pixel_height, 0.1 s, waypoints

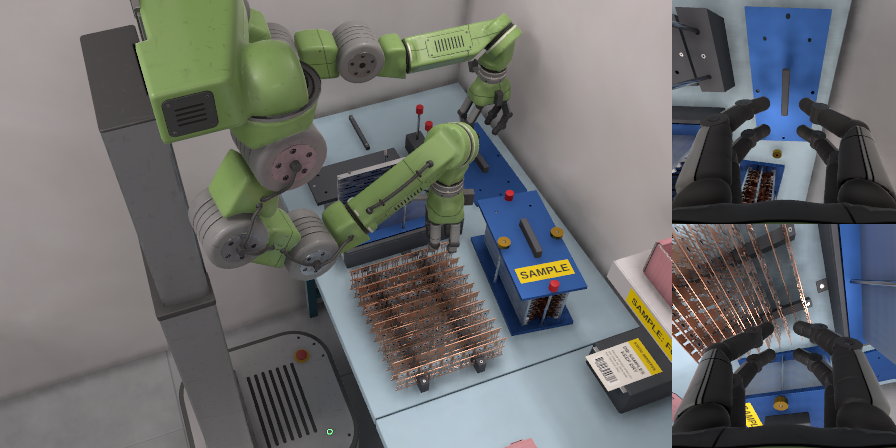R 175 1127 924, 0 100 -1, -2 1 100, 21, tips 18 -18 147, 18 18 146, -18 18 146, -18 -18 147. L 310 1159 1286, -1 100 0, 94 1 34, 32, tips 18 24 146, 18 -24 147, -18 -24 147, -18 24 147. Base. Camera 1278, -2 76 65, 100 3 0

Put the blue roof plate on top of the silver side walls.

R439238151501499500500t500499500i500499500m500499500r500501500 L479145061500499499501t500501500i500499499m500500500r500500499 B500500500
